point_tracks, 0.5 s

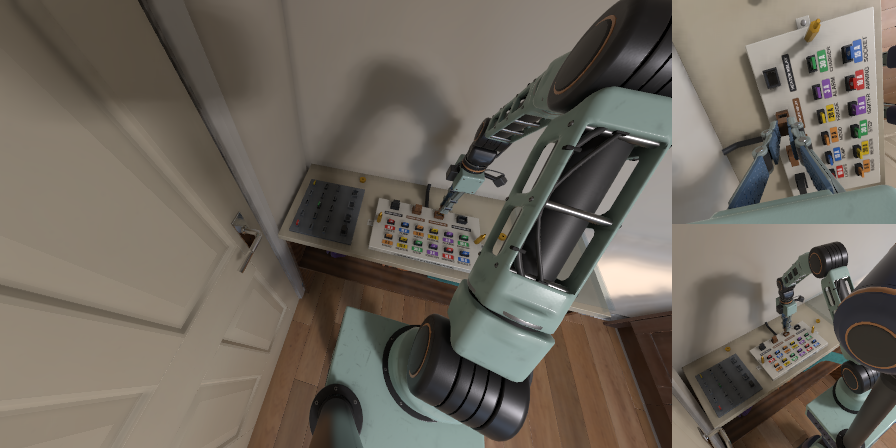R 377 -61 771, 0 54 84, -26 81 -52, 14. Base. Camera 702, 0 -54 -84
0: (461.1, 180.8, 0.670)
1: (444.6, 201.4, 0.779)
2: (444.6, 209.0, 0.762)
base: (0.000, 0.000, 0.000)

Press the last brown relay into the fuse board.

0: (460.3, 181.6, 0.673)
1: (444.0, 203.5, 0.779)
2: (443.9, 208.0, 0.769)
